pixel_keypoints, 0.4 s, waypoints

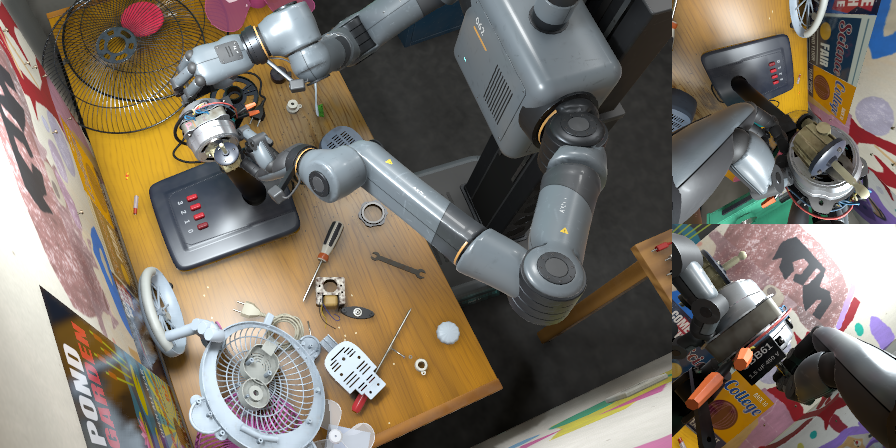R -257 -220 1153, -66 39 64, -63 18 -75, 0, tips 15 45 121, 24 50 124, 6 49 121, -14 43 56. L -175 -152 1148, -75 -65 13, 17 -38 -91, 0, tips 16 -36 107, 24 -53 109, 6 -44 73, -13 -40 65. Base. Camera 1384, 4 -38 -93

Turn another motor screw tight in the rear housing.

R391254498359308500348310496t506528484i499482491m500491495r500499500 L446442510401363502397373500t505480488i499519485m500500496r500500496 B500500500
